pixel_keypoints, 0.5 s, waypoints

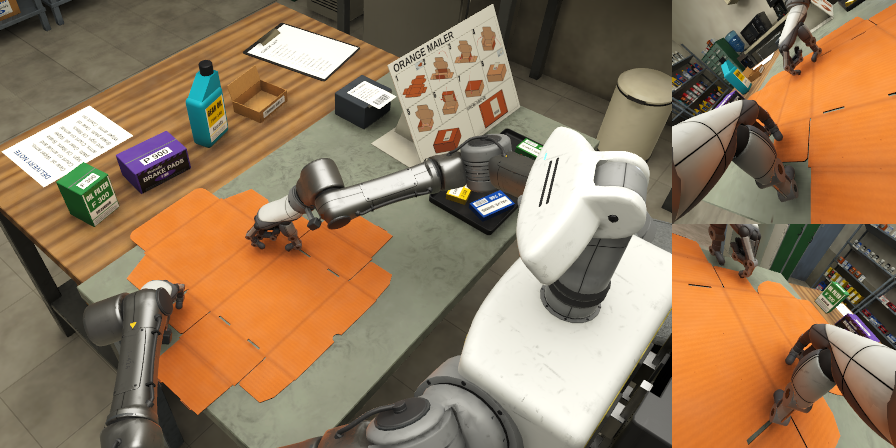R -139 57 1431, -1 71 71, -99 -8 8, 28, tips 15 20 122, 17 82 123, 6 47 80, -11 44 71. L -335 198 1296, 4 58 82, -22 80 -56, 28, tips 15 -20 122, 16 -81 123, 7 -47 80, -11 -44 71. Base. Camera 1087, -1 -69 -73

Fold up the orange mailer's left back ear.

R435485506448542505431540505t500500501i500500501m500500500r499500500 L327597508338654507347624507t500500500i500500500m501500500r499500500 B500500500
